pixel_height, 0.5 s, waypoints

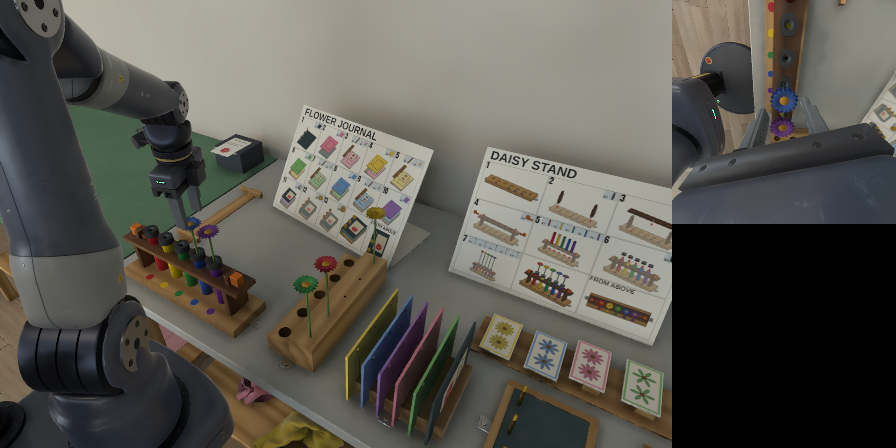R -295 487 694, -3 100 2, 21 -2 98, 47. Base. Camera 727, -1 60 80, 100 2 0

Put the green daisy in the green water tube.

R259242253500468497509 B500500500
